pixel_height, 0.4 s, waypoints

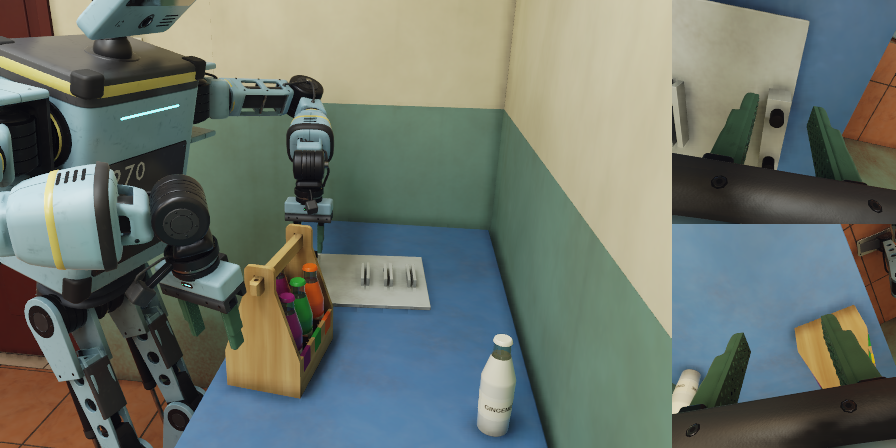R -166 444 736, 12 97 22, -88 0 48, 60. L -59 566 1342, 0 100 0, -99 0 11, 42. Base. Camera 697, 0 35 94, 100 -1 0

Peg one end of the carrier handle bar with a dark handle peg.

R215331252 L310255084500494500500 B500500500
